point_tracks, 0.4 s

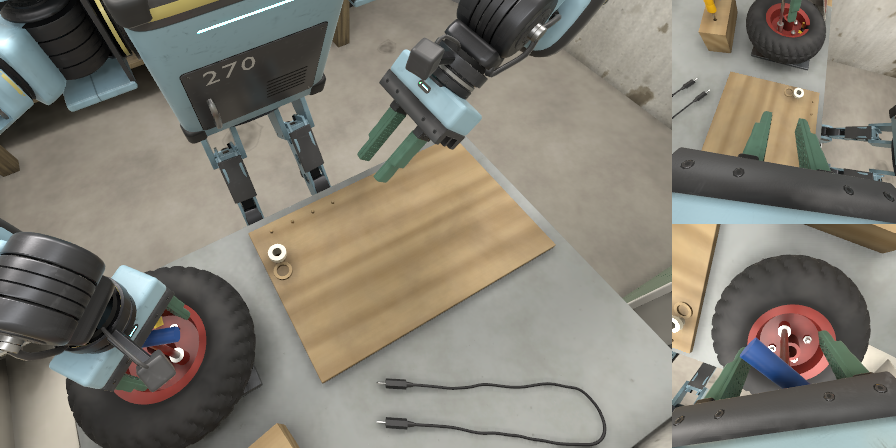R -221 152 476, 4 49 87, -38 82 -44, 81. L 52 -79 485, -56 66 50, -49 -75 44, 30. Base. Camera 620, -3 -49 -87
0: (103.5, 319.4, 0.372)
1: (180.6, 307.8, 0.499)
2: (133.3, 385.7, 0.454)
10: (442.2, 81.3, 0.425)
11: (365.5, 147.9, 0.496)
12: (386.5, 174.7, 0.474)
base: (0.000, 0.000, 0.000)

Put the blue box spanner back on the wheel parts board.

0: (103.7, 319.4, 0.371)
1: (167.0, 329.9, 0.485)
2: (148.9, 360.7, 0.467)
10: (442.3, 81.2, 0.425)
11: (365.5, 147.8, 0.496)
12: (386.5, 174.5, 0.474)
